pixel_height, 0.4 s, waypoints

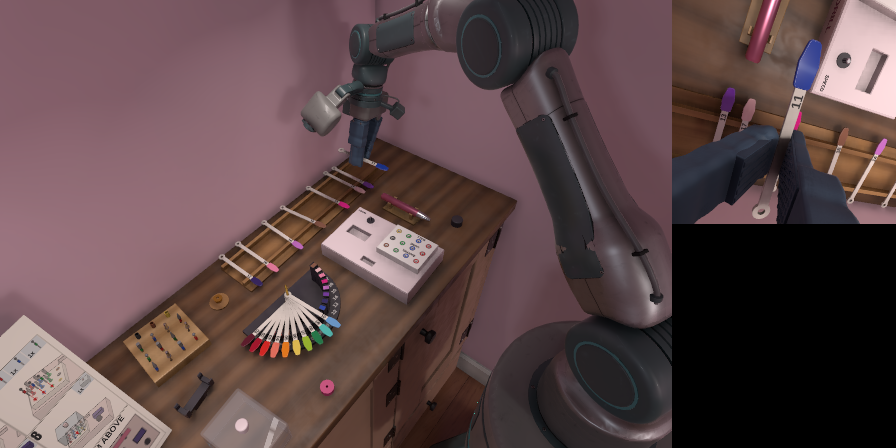R 11 637 799, -15 97 -19, -57 -24 -78, 7. Camera 768, -4 73 69, 100 6 0

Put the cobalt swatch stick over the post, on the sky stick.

R345195131496492501499
